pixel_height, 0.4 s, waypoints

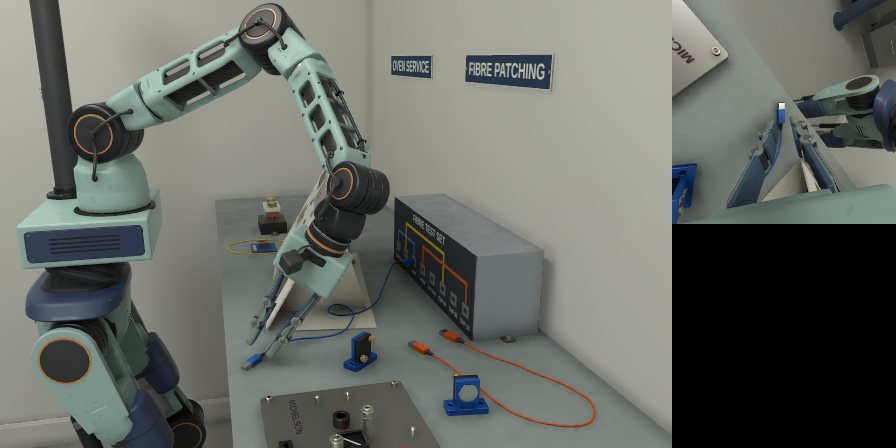R -114 418 860, -51 86 11, -83 -52 19, 24. Base. Camera 460, 0 27 96, 100 1 0

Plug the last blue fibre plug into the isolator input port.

R253313084488500445508 B500500500
